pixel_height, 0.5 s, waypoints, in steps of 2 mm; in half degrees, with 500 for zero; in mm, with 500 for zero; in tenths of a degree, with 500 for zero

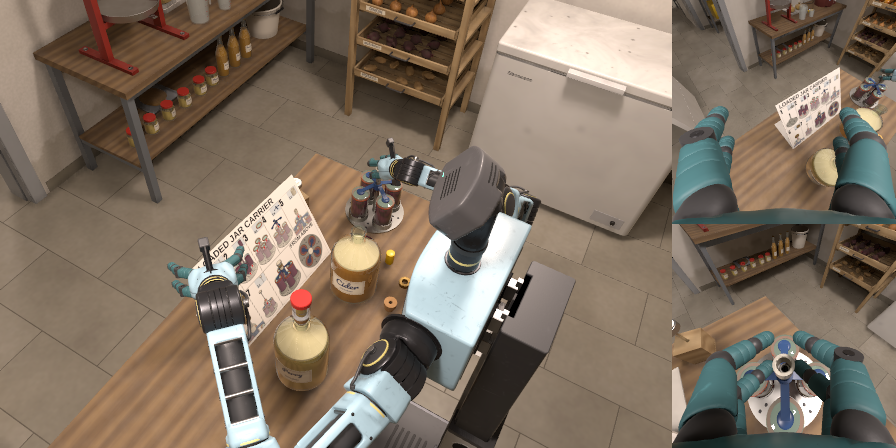R 182 1221 1297, -31 59 74, 92 0 38, 19, tips 18 -18 131, 19 17 131, -19 18 131, -19 -18 131. L -212 892 646, -27 57 77, 94 0 33, 112, tips 19 66 131, 19 -66 131, -19 -66 131, -19 66 131. Base. Camera 2198, 3 76 65, 100 -4 0

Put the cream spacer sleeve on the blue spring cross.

R378166485500500500501t500500500i500500500m500490497r500509498 L208266653 B500500500
